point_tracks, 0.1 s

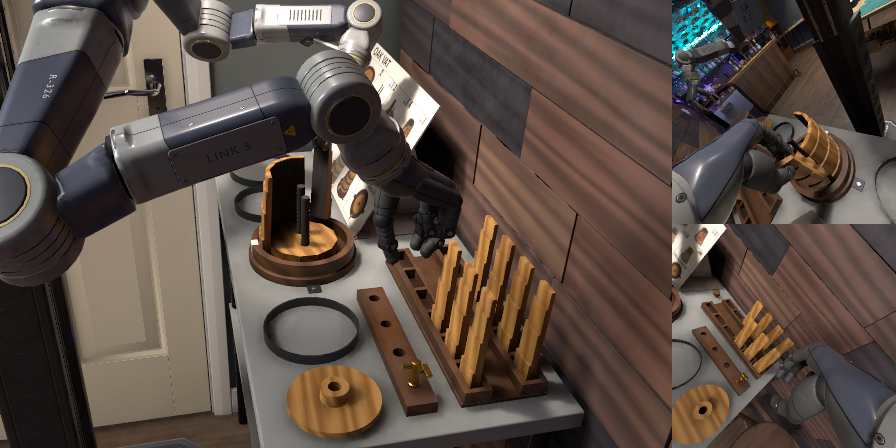R 83 28 818, -3 87 50, 84 -25 48, 26, tips 15 26 124, 24 67 125, 6 67 125, -10 40 66, -21 39 59. L -23 -151 1289, -11 93 34, 36 -28 89, 5, tips 15 -35 124, 24 -54 126, 7 -55 125, -10 -43 56, -22 -42 51. Base. Camera 703, 3 -87 -50
0: (415.5, 151.7, 0.758)
1: (391.1, 252.4, 0.807)
2: (422.3, 241.9, 0.829)
3: (0.015, 0.026, 0.124)
4: (0.024, 0.067, 0.125)
5: (0.006, 0.067, 0.125)
6: (-0.010, 0.040, 0.066)
7: (-0.021, 0.039, 0.059)
10: (329.3, 74.0, 1.248)
11: (324.9, 139.0, 1.300)
12: (319.9, 141.5, 1.278)
13: (0.015, -0.035, 0.124)
14: (0.024, -0.054, 0.126)
15: (0.007, -0.055, 0.125)
16: (-0.010, -0.043, 0.056)
17: (-0.022, -0.042, 0.051)
base: (0.000, 0.000, 0.000)

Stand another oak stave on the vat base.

0: (415.0, 151.5, 0.758)
1: (390.6, 252.1, 0.807)
2: (421.8, 241.6, 0.829)
3: (0.015, 0.027, 0.124)
7: (-0.021, 0.039, 0.060)
10: (326.5, 76.1, 1.251)
11: (321.1, 141.4, 1.299)
12: (317.8, 143.4, 1.281)
13: (0.017, -0.053, 0.118)
14: (0.022, -0.045, 0.122)
15: (0.006, -0.048, 0.121)
16: (-0.010, -0.043, 0.055)
17: (-0.021, -0.042, 0.051)
